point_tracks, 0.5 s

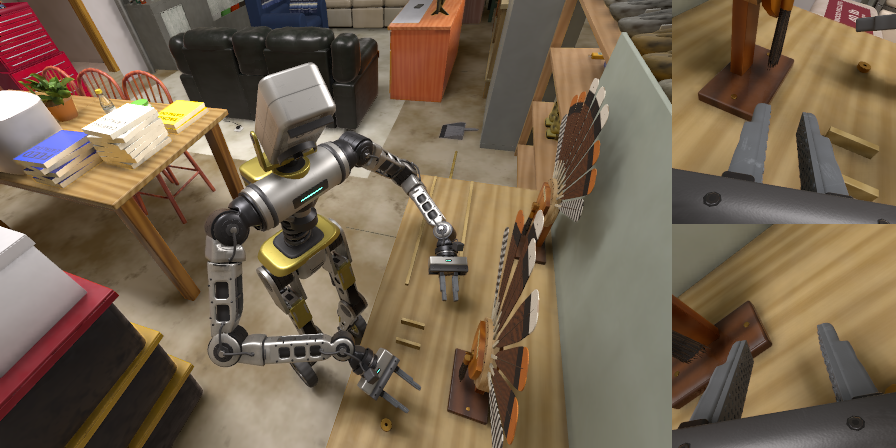R 184 432 817, 80 60 -4, -58 75 -31, 50. L 341 218 978, -6 91 -41, -99 0 15, 22. Base. Camera 1015, -10 -70 -71
0: (369.8, 366.1, 0.822)
1: (415.4, 382.9, 0.829)
2: (401.2, 408.7, 0.806)
10: (445.9, 257.7, 1.027)
11: (441.7, 295.7, 0.981)
12: (456.2, 296.2, 0.975)
base: (0.000, 0.000, 0.000)

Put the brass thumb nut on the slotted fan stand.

0: (369.5, 378.2, 0.786)
1: (406.9, 393.4, 0.831)
2: (390.7, 418.0, 0.809)
